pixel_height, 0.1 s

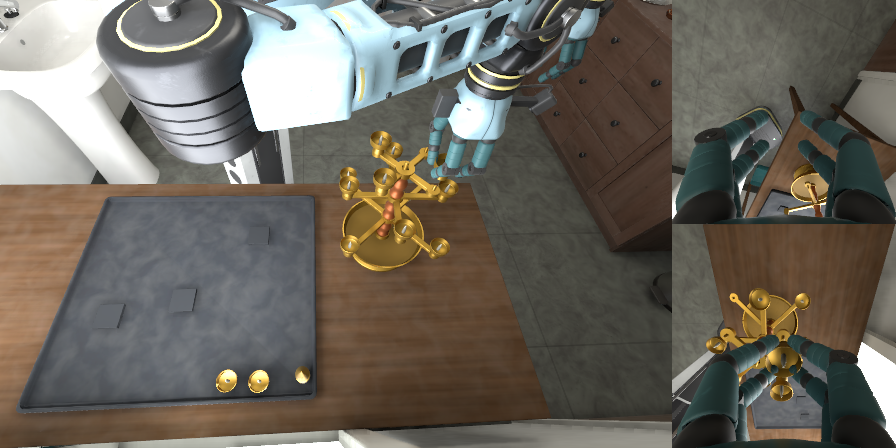R 186 343 323, 0 100 0, 4 0 -100, 8, tips 19 -12 130, 19 11 131, -19 13 130, -19 -14 130. L 489 388 668, 0 100 0, 41 0 -91, 32, tips 19 24 131, 19 -24 131, -19 -24 131, -19 24 131. Base. Camera 686, 4 85 52, 100 -5 0

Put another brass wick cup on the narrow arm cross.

R446162344500500499492t500506498i500488494m500490496r501511496 L541068299500500500501i500499500m500500500r500501500 B500500500
